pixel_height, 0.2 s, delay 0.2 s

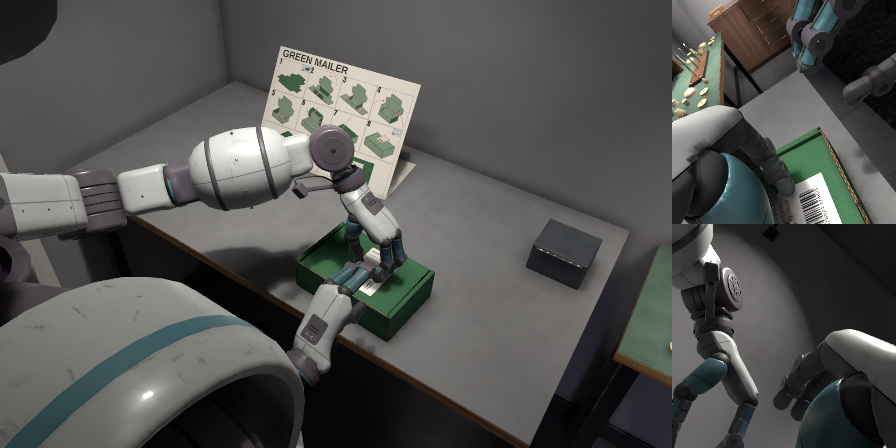R 61 733 657, 62 35 70, 23 -94 26, 50, tips 21 23 153, 34 93 154, 9 93 154. L 81 793 787, -1 100 1, -83 -1 56, 27, tips 21 -35 153, 30 -82 155, 6 -82 155. Base. Camera 900, 1 66 75, 100 -2 0

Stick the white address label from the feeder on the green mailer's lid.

R363292167500500500501t500500500i500500500m500501500 L366271090500500500499t500500500i500501500m500501500 B500500500
